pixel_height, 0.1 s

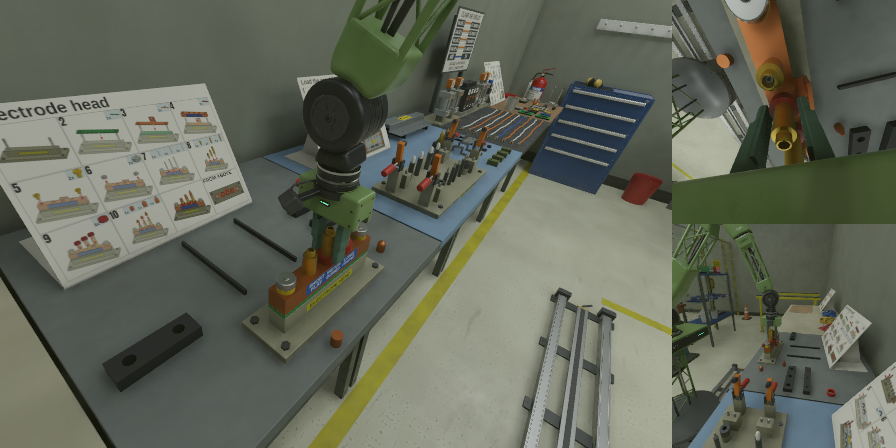R 27 349 430, 0 100 0, -79 0 61, 34. Base. Camera 446, 7 55 83, 99 -12 0

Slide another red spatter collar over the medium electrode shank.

R326254097500500500515
